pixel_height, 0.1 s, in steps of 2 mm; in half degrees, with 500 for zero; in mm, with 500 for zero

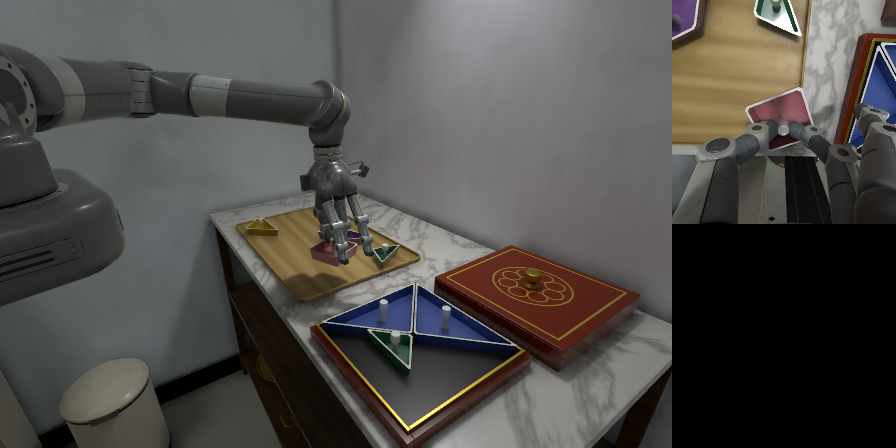R -21 319 701, 1 100 -2, 50 -2 -87, 10, tips 0 -19 176, 30 96 176, 0 15 178, -30 94 176. Camera 1241, -2 38 92, 100 5 0

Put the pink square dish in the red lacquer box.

R345244461500492500490t500509497i500499501m500485494r500500500
